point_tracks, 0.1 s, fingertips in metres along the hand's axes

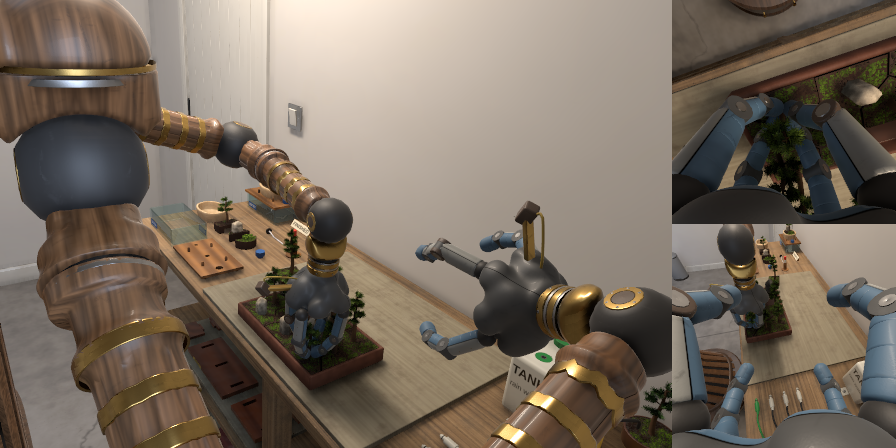R 180 90 743, -36 -3 93, 71 64 30, 132, tips 0 -76 179, 76 0 179, 0 76 179, -76 0 179. L -53 246 1039, -15 90 42, -88 -31 36, 5, tips 0 12 180, 15 1 179, 0 -13 179, -9 2 180. Base. Camera 690, 6 -92 -38
0: (517.2, 300.1, 0.632)
1: (425.2, 252.7, 0.721)
2: (492.1, 316.7, 0.766)
3 thumb: (0.000, -0.076, 0.179)
4 index: (0.076, 0.000, 0.179)
5 middle: (0.000, 0.076, 0.179)
6 ring: (-0.076, 0.000, 0.179)
10: (316.8, 295.4, 0.989)
11: (303.5, 342.8, 1.044)
12: (314.3, 347.8, 1.034)
13 thumb: (0.000, 0.012, 0.180)
14 index: (0.015, 0.001, 0.179)
15 middle: (0.000, -0.013, 0.179)
16 ring: (-0.009, 0.002, 0.180)
base: (0.000, 0.000, 0.000)

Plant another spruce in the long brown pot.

0: (517.2, 299.9, 0.632)
1: (425.1, 252.5, 0.721)
2: (492.3, 316.6, 0.766)
10: (316.8, 295.5, 0.989)
11: (302.9, 342.7, 1.044)
12: (314.7, 348.2, 1.034)
13 thumb: (0.000, 0.013, 0.179)
14 index: (0.016, 0.001, 0.178)
15 middle: (0.000, -0.016, 0.179)
16 ring: (-0.011, 0.002, 0.179)
